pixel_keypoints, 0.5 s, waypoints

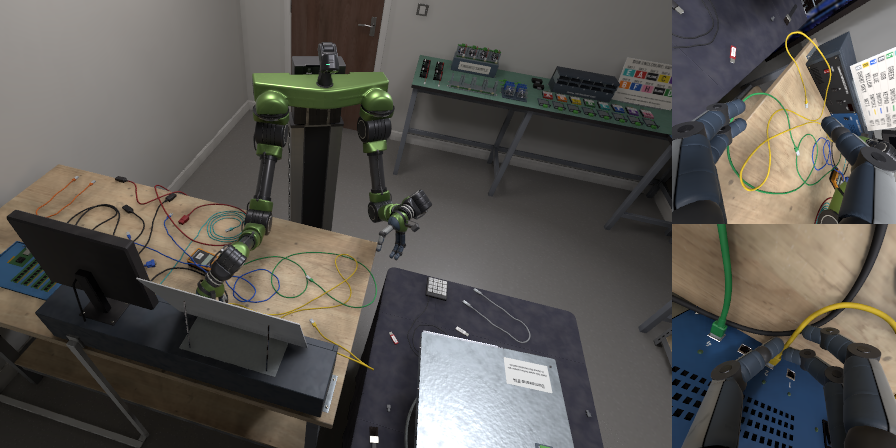R -436 315 1358, -14 85 51, 88 -13 46, 8, tips 0 -9 145, 12 28 146, -12 5 143. L 186 100 1415, -38 92 -7, -65 -32 -69, 84, tips 0 51 145, 12 -50 147, -12 -50 147. Base. Camera 2107, 8 -70 -70

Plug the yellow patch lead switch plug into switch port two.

R373596497372635498377633495t500503499i500500500m500496498 L562494500541534497558546502t500500500i500500500m500500500 B500500500
